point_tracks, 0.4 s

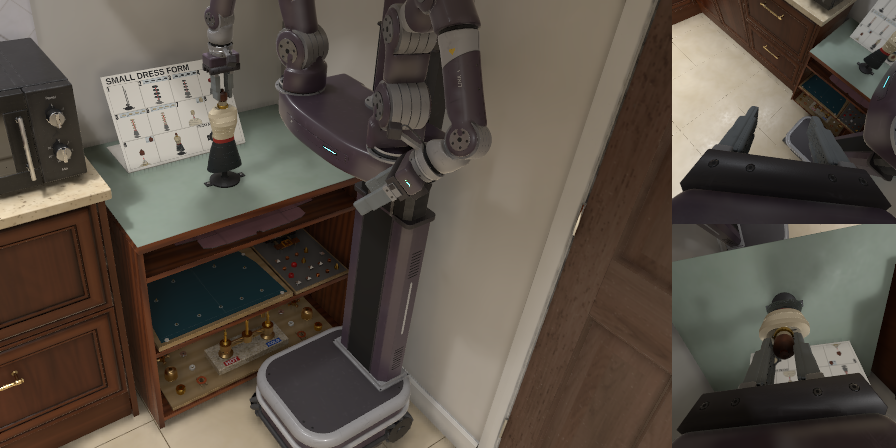R -330 -379 1854, -6 82 57, -79 31 -53, 29. L 62 -53 1208, -73 40 56, 32 -52 79, 69. Base. Camera 1884, 7 -81 -58
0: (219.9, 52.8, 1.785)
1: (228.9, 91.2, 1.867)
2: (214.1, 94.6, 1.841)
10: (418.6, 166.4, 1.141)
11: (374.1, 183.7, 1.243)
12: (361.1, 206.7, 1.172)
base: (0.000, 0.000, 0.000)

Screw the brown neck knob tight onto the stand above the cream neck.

0: (219.5, 52.5, 1.785)
1: (224.3, 93.0, 1.853)
2: (217.8, 91.9, 1.856)
10: (418.5, 166.2, 1.141)
11: (374.1, 183.5, 1.243)
12: (361.1, 206.5, 1.173)
